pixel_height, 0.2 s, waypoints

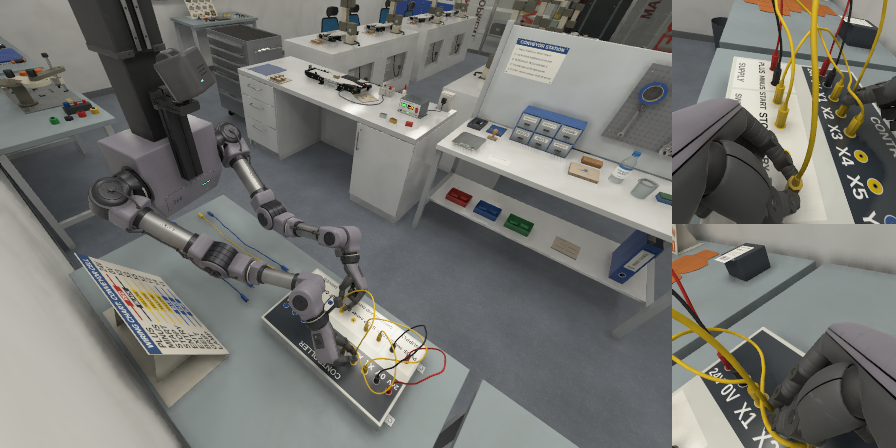R 100 849 360, 72 69 5, -11 18 -98, 0, tips 15 36 126, 21 51 126, 5 45 63, -12 43 56, -28 40 51. L 81 858 531, -45 72 -53, -85 -17 50, 0, tips 13 -36 124, 21 -56 125, 5 -44 68, -11 -40 60, -27 -38 54. Base. Camera 936, 4 68 73, 100 -6 0

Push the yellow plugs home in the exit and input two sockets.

R350356077501500501500t502521493i499483493m500500501r500499501l500500500 L342305066501500500500t507471487i497527485m500500497r500500499l500499498 B500500500
